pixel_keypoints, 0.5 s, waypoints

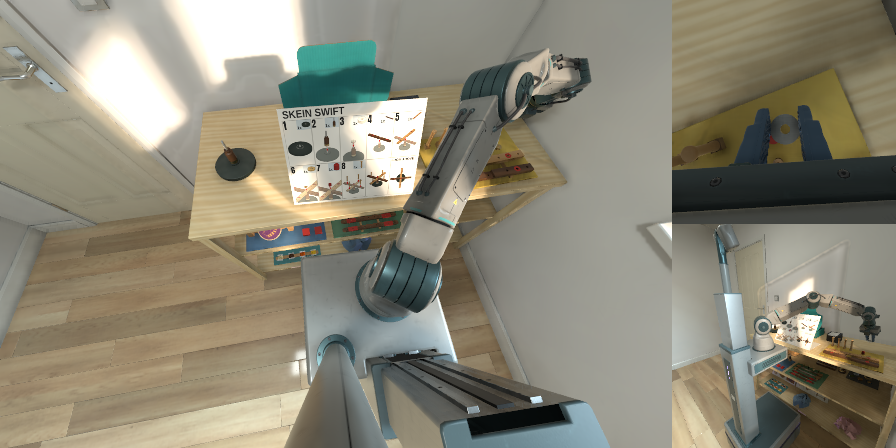R 608 -391 794, 6 -9 99, 99 9 -5, 25. Base. Head -7 65. Camera 686, 0 -42 -91

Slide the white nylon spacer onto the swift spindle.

R664265345630301368636299372
